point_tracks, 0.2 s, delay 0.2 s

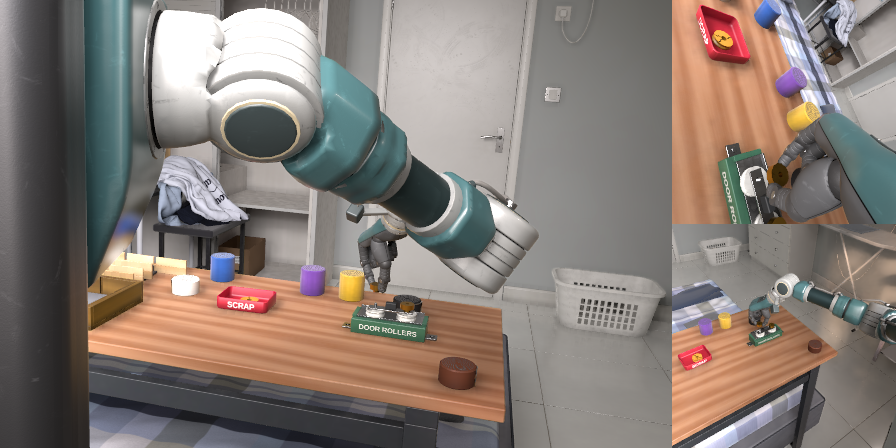R 76 110 1179, 6 96 27, -47 -21 86, 10, tips 15 30 124, 15 65 125, 7 45 62, -10 42 56, -22 42 51. Camera 432, 6 -98 -20
0: (372.8, 220.0, 1.147)
1: (380.2, 284.1, 1.166)
2: (371.7, 279.4, 1.192)
3: (0.015, 0.030, 0.124)
4: (0.015, 0.065, 0.125)
5: (0.007, 0.045, 0.062)
6: (-0.010, 0.042, 0.056)
7: (-0.022, 0.042, 0.051)

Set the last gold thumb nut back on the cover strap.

0: (373.2, 223.9, 1.148)
1: (379.1, 287.0, 1.171)
2: (373.5, 283.9, 1.189)
3: (0.017, 0.044, 0.120)
4: (0.017, 0.052, 0.121)
6: (-0.011, 0.042, 0.056)
